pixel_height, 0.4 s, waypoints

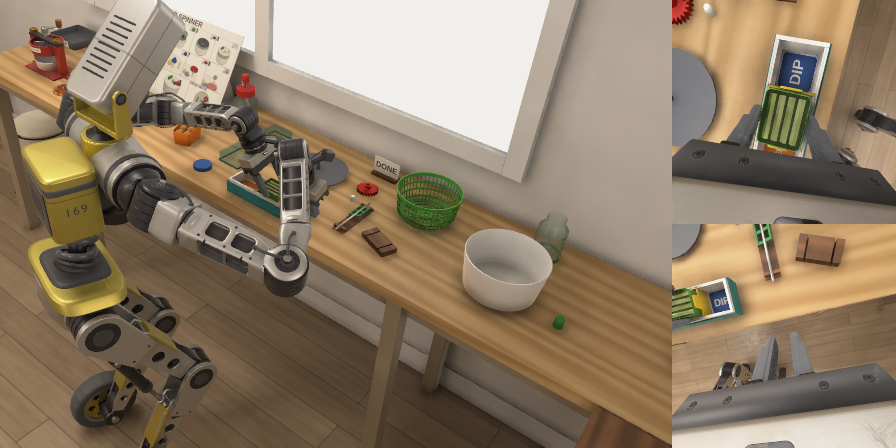R 11 927 1276, 22 93 29, 80 0 -60, 18. L -95 1013 1498, 40 92 -7, -59 20 -78, 59. Base. Camera 1081, 5 60 80, 100 -8 0

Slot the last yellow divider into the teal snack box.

R310209154 L273185067500500500515 B500500500
